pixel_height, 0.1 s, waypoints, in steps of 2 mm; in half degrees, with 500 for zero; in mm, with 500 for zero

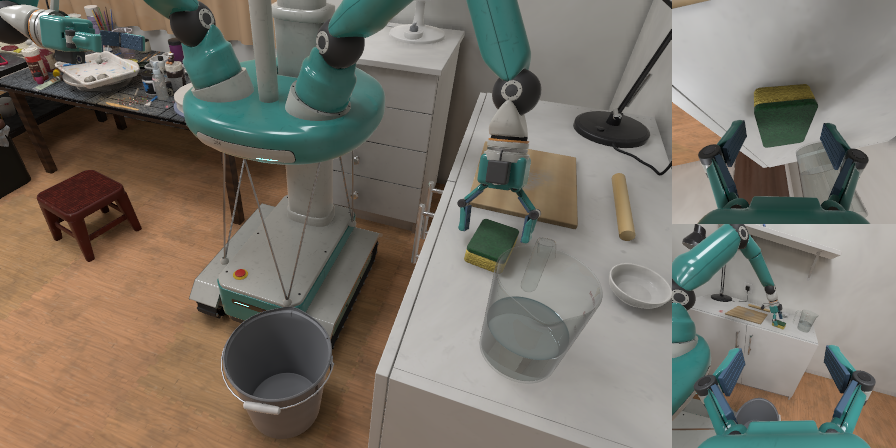R -355 247 781, 96 7 -28, -25 -29 -93, 96. L 269 500 587, -7 90 -43, 84 -18 -52, 91. Camera 1254, 0 63 78, 100 0 0

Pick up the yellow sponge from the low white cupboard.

R123043504 L493233378500500501455
